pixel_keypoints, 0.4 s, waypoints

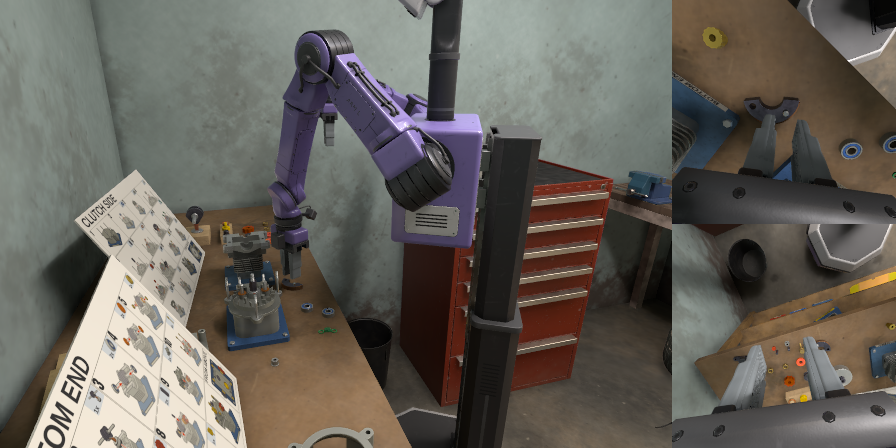R -23 -274 1385, 1 94 34, 12 34 -93, 42. L -114 122 1075, 2 94 34, 69 24 -69, 21. Base. Camera 534, -1 -94 -34

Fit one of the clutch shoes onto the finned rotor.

R491319500 L453520509461588509451580508 B500500500
